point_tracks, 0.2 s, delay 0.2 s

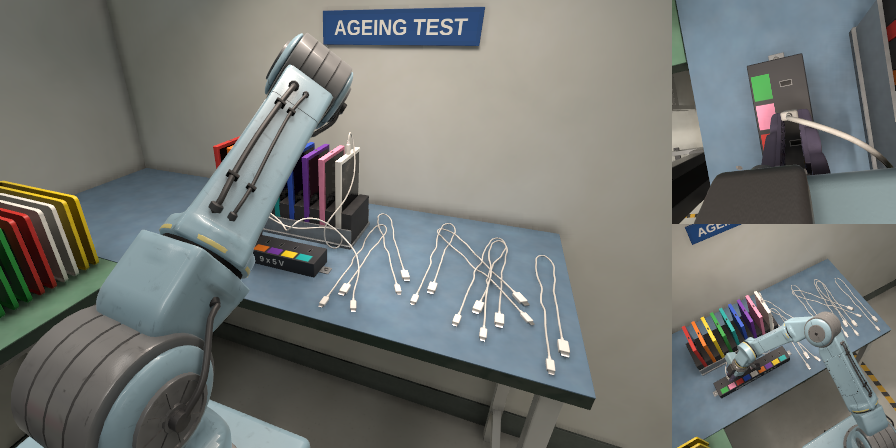R -283 -1 911, -55 61 57, 38 -42 82, 14. Camera 1271, 0 -89 -45
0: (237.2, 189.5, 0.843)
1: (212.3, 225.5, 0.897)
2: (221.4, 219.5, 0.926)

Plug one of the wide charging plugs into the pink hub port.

0: (237.4, 195.6, 0.850)
1: (214.8, 230.1, 0.910)
2: (220.0, 226.5, 0.926)
